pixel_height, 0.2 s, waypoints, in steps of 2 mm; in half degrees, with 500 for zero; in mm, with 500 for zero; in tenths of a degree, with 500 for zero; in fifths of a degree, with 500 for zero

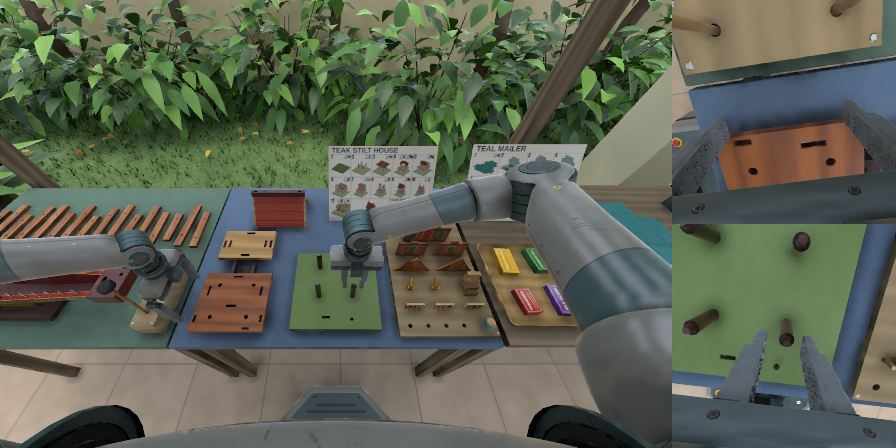R 52 674 332, 0 100 1, 100 0 -1, 38. L -459 722 311, 0 100 0, 0 0 100, 128. Base. Head 0 50. Camera 1550, 0 77 64, 100 0 0

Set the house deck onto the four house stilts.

R345279450500513500500 L187296410501502500500 B500499500
